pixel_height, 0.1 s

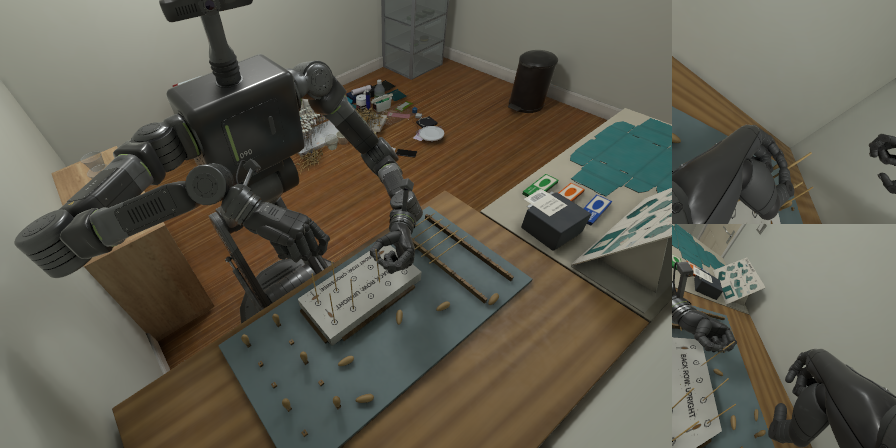R -113 580 464, 24 94 -23, 93 -29 -22, 19, tips 16 23 106, 17 70 107, 6 44 74, -10 40 66, -21 39 59. L 19 706 538, -80 -6 -59, -59 1 81, 0, tips 18 -39 106, 19 -52 108, 7 -44 65, -10 -42 58, -22 -41 52. Base. Camera 878, -7 72 69, 100 10 0

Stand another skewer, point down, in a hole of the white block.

R306258297500500500501t500500500i499500500m500500500r500500500l500500500 L369268167495499506500t500497499i501503498m500500500r500500500l500500500 B500500500
